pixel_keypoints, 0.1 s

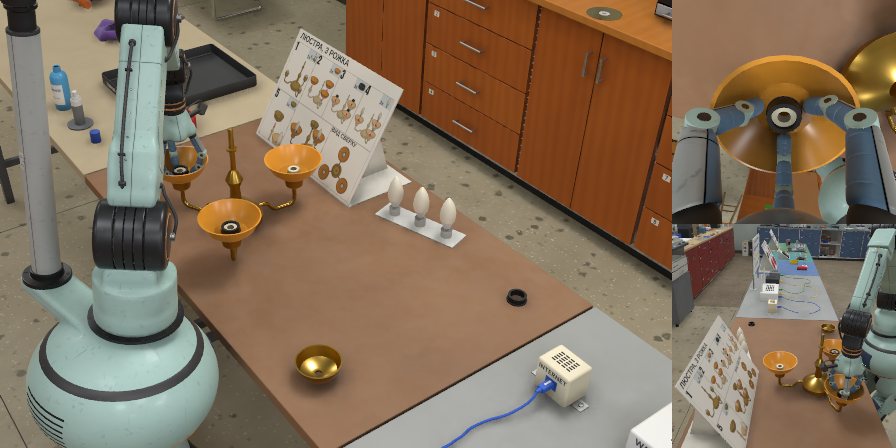R -358 -127 1968, -1 82 58, 41 53 -74, 48, tips 0 -33 146, 28 16 146, -26 15 146. Base. Camera 1150, 0 -81 -58

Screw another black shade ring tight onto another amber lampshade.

R338346500338404501347427499t500499500i501501500m492503501 B500500500
